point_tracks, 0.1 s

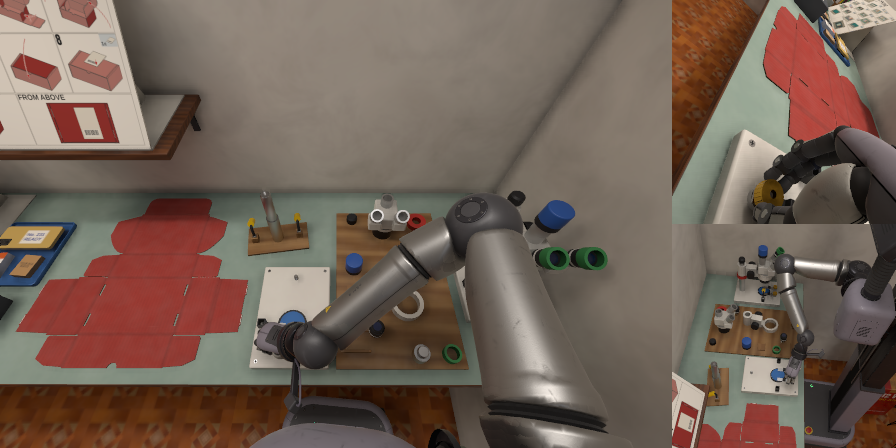R -125 267 596, 0 59 81, -92 -32 23, 15, tips 12 24 104, 20 51 105, 6 53 105, -8 34 53. Base. Camera 685, 0 -59 -81
0: (264.1, 334.3, 0.498)
1: (283.0, 353.1, 0.591)
2: (268.4, 345.9, 0.600)
3: (0.012, 0.024, 0.104)
4: (0.020, 0.051, 0.105)
5: (0.006, 0.053, 0.105)
6: (-0.008, 0.034, 0.053)
base: (0.000, 0.000, 0.000)

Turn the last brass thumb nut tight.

0: (264.4, 333.7, 0.499)
1: (277.8, 353.8, 0.591)
2: (273.8, 344.9, 0.601)
3: (0.014, 0.040, 0.099)
4: (0.019, 0.044, 0.103)
5: (0.004, 0.046, 0.102)
6: (-0.008, 0.034, 0.051)
